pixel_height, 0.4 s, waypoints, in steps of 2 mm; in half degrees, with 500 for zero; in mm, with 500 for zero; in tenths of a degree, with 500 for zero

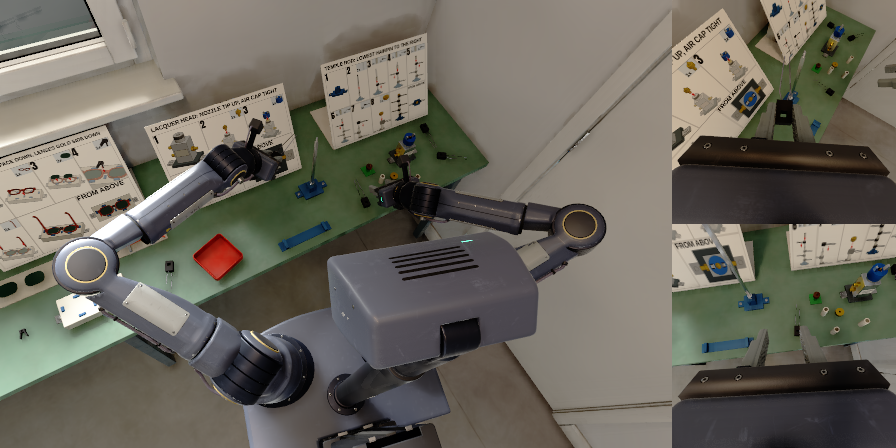R 239 983 619, -30 74 60, 89 0 45, 42. L -60 889 626, 38 69 62, 85 -1 -52, 21. Base. Camera 1949, 10 89 45, 99 -11 0

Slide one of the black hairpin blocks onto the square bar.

R380185483500500500500 L324145521500557499479 B500500500
